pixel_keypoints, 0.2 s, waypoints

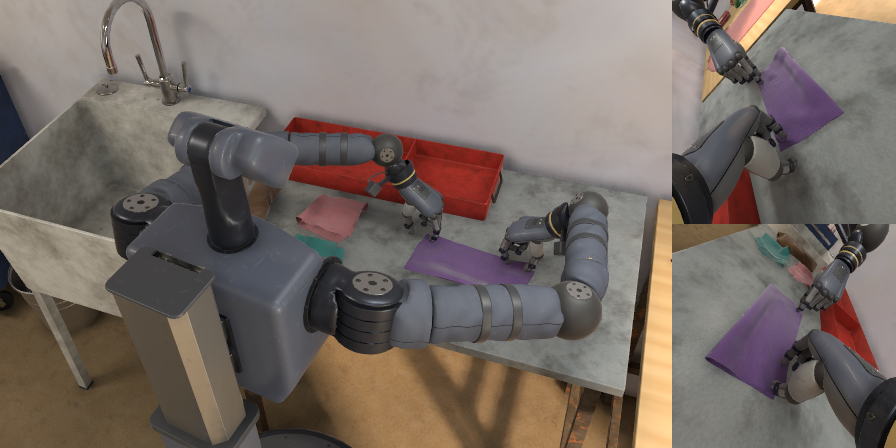R 396 85 1521, 1 71 71, -88 -33 35, 16, tips 15 24 125, 15 68 125, 6 43 74, -10 40 66, -22 39 60. L 197 22 1605, 1 71 70, -88 -33 35, 20, tips 15 -23 124, 15 -74 126, 6 -44 74, -10 -40 66, -21 -39 59. Base. Camera 1141, -6 -73 -68

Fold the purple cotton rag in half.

R689500502688563500669553502t499500500i499499500m500500500l500500500 L581452503569505504588515502t500500500i501502499m500500500r500500500l500500499 B499500500
